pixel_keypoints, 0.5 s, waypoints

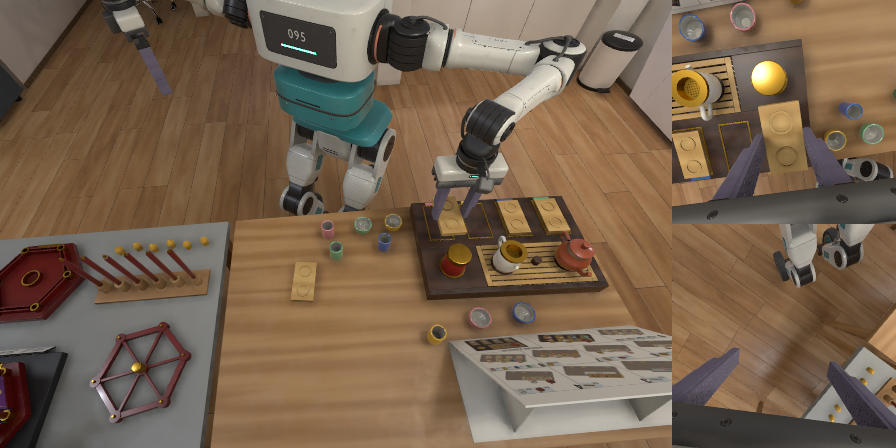R -459 -383 852, 4 55 83, 51 70 -49, 128. L 266 -27 768, 3 55 83, -100 6 -1, 55. Base. Camera 783, -3 -55 -83

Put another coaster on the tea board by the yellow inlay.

R298205500316258500330299501 L657429584626478574652476573 B501500500
